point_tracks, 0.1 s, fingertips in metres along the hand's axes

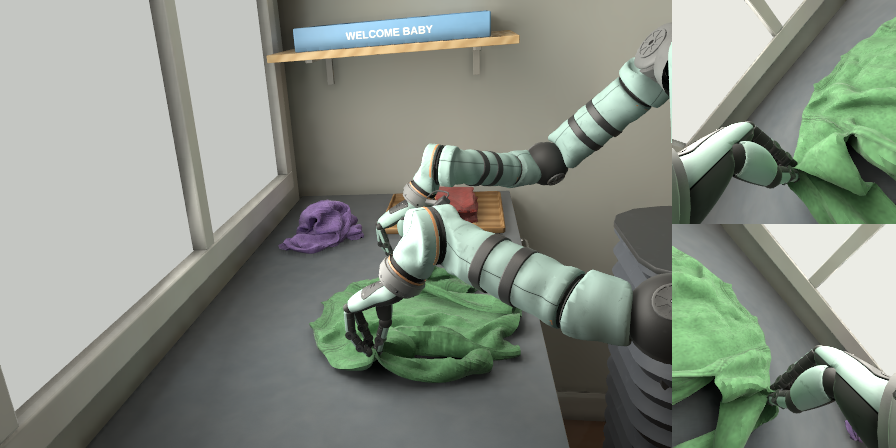R 116 62 1192, 9 94 33, -98 3 17, 0, tips 13 31 105, 18 41 105, 3 39 105. L 52 177 870, 9 94 32, 96 0 -28, 0, tips 12 -31 106, 17 -42 105, 5 -42 105. Base. Camera 1290, -9 -94 -32
0: (389.9, 196.6, 1.153)
1: (398.4, 254.2, 1.190)
2: (388.3, 254.5, 1.194)
3 thumb: (0.013, 0.031, 0.105)
4 index: (0.018, 0.041, 0.105)
5 middle: (0.003, 0.039, 0.105)
10: (364.2, 269.1, 0.832)
11: (377.5, 345.5, 0.867)
12: (364.0, 344.7, 0.873)
13 thumb: (0.012, -0.031, 0.106)
14 index: (0.017, -0.042, 0.105)
15 middle: (0.005, -0.042, 0.105)
base: (0.000, 0.000, 0.000)

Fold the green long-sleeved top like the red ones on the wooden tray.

0: (386.0, 196.3, 1.169)
1: (394.1, 253.4, 1.206)
2: (384.2, 253.4, 1.210)
3 thumb: (0.015, 0.055, 0.095)
4 index: (0.016, 0.026, 0.098)
5 middle: (0.004, 0.034, 0.102)
10: (356.5, 275.3, 0.823)
11: (369.6, 352.3, 0.859)
12: (356.0, 351.6, 0.864)
13 thumb: (0.015, -0.056, 0.095)
14 index: (0.016, -0.027, 0.099)
15 middle: (0.004, -0.034, 0.101)
